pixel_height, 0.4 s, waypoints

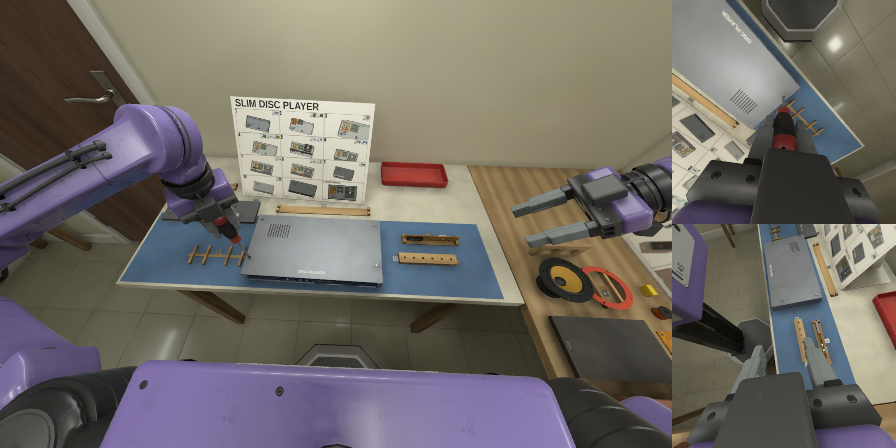R 344 332 227, -70 71 5, 7 0 100, 55. L -230 387 261, 0 100 1, -84 0 -54, 30. Base. Head 2 55. Camera 590, 0 82 57, 100 0 0

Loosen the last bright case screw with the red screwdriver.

R526223258 L228225200499362499470 B500500500
